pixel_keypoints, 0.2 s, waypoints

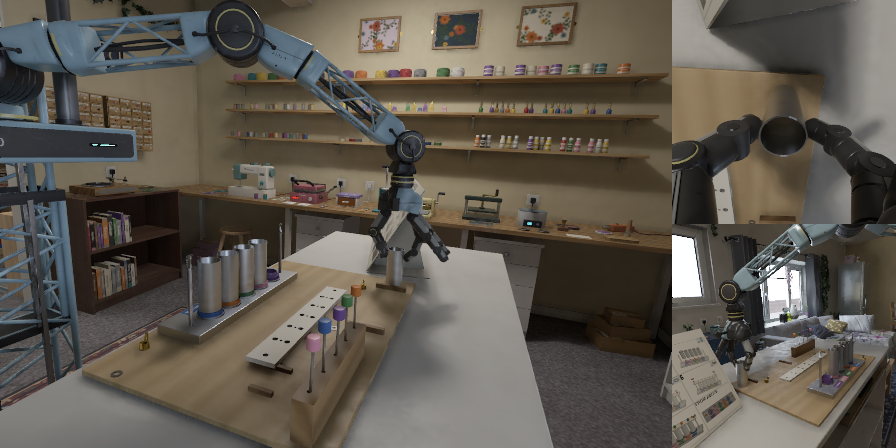R 162 75 968, -5 98 21, 93 11 -34, 40, tips 0 -33 176, 30 124 158, 0 30 178, -30 124 158. Base. Camera 369, 5 -98 -21

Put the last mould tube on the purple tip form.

R562473500551538497567541503t500513496i500491507m500479493r500492506 B500500500
